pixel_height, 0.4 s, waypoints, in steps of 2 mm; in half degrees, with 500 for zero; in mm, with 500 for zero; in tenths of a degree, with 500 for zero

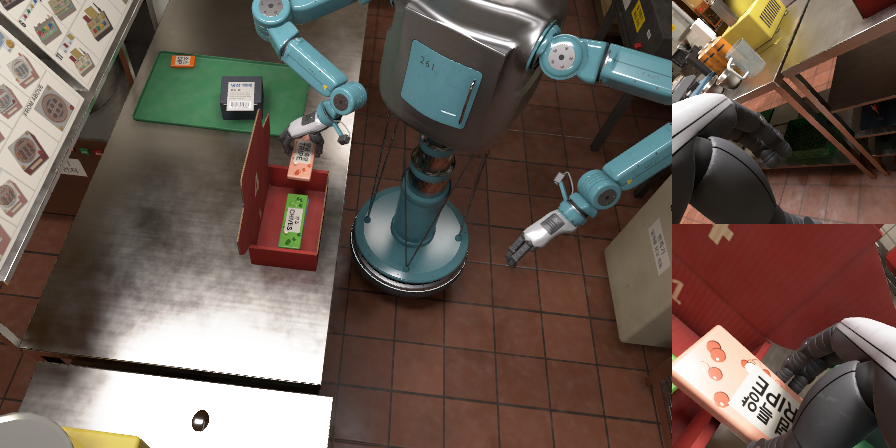R -34 1142 960, 0 100 1, -99 0 10, 55, tips 15 11 125, 21 82 126, 4 82 125. L 486 1123 655, -12 99 -7, 83 14 54, 60, tips 15 -9 125, 21 -84 125, 4 -85 125. Base. Camera 2115, 4 84 54, 100 -4 0

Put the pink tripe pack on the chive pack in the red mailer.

R293196479499500500485t501514499i499491499m500495499 L521253496500500500501t500500500i500500500m500500500 B500500500
